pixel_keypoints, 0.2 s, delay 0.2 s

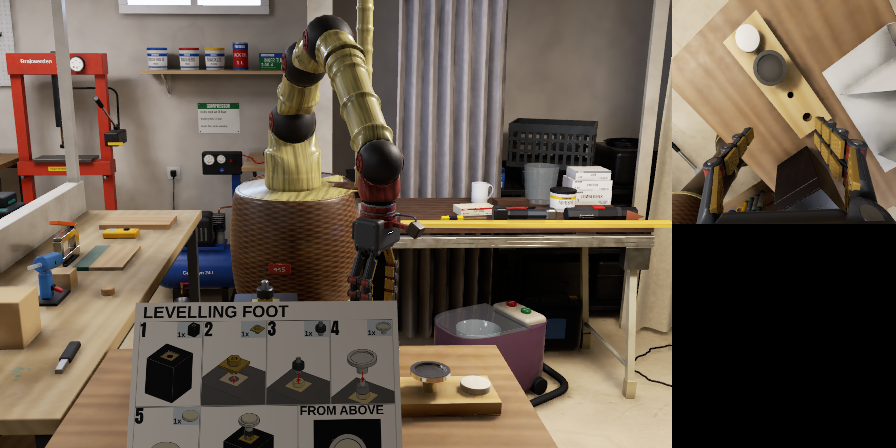R 75 156 1344, -1 96 26, -54 22 -81, 96. Camera 666, 0 -97 -25

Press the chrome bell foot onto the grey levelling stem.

R586572488597648488570678487
